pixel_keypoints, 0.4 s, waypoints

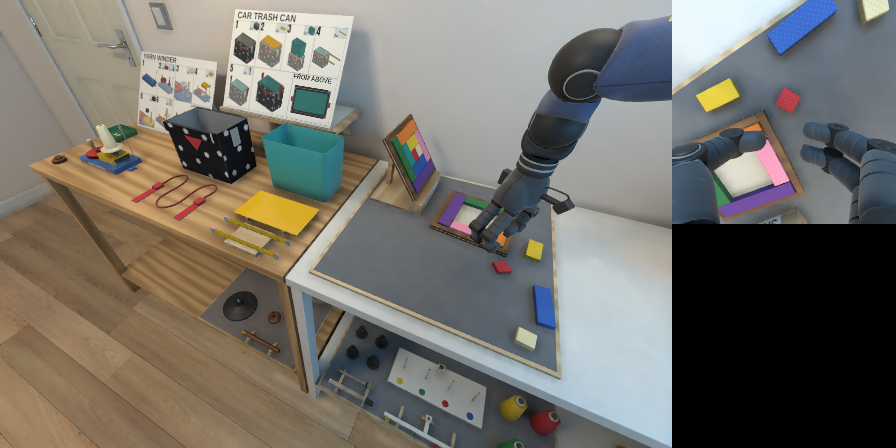R 360 33 653, 0 74 67, -88 32 -35, 40, tips 0 -32 158, 15 31 161, -15 31 161. Base. Camera 529, 0 -75 -66

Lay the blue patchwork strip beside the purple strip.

R736514361721583355686576401t500500500i500500500m500500500 B500500500
